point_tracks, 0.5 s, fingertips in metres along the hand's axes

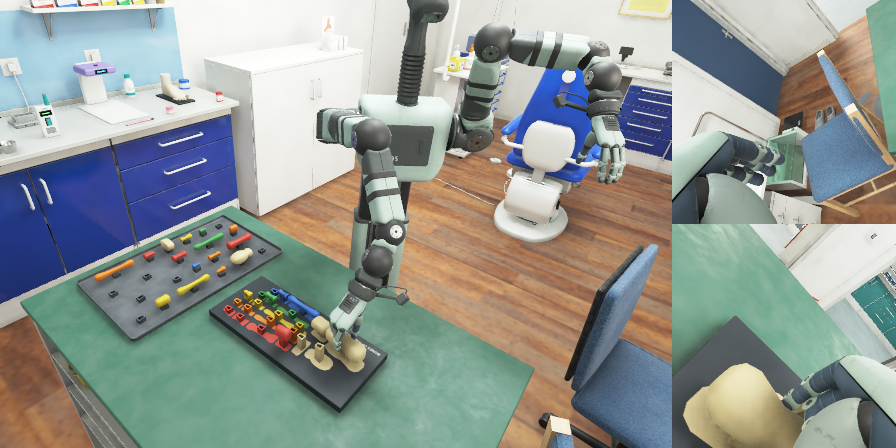R 22 270 938, -5 85 52, -72 33 -61, 19, tips 12 17 104, 12 60 105, 6 38 52, -8 36 47. L 577 -124 932, -5 84 54, -5 -54 84, 81, tips 13 10 103, 18 -89 104, 3 -89 105, -11 -90 102. Base. Camera 796, 5 -84 -54
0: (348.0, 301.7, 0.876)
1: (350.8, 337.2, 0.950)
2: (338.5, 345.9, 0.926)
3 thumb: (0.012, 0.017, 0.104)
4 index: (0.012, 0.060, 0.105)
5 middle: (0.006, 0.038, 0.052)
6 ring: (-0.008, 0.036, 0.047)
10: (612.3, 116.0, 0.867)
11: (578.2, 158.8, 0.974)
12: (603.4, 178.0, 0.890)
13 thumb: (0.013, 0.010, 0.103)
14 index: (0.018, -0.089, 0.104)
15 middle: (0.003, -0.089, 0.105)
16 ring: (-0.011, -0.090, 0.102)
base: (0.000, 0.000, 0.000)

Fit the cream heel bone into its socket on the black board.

0: (347.9, 304.1, 0.879)
1: (348.6, 340.8, 0.949)
2: (340.7, 346.4, 0.934)
3 thumb: (0.013, 0.019, 0.104)
4 index: (0.012, 0.058, 0.105)
6 ring: (-0.008, 0.035, 0.048)
10: (612.4, 116.0, 0.867)
11: (578.3, 158.8, 0.974)
12: (603.4, 178.0, 0.890)
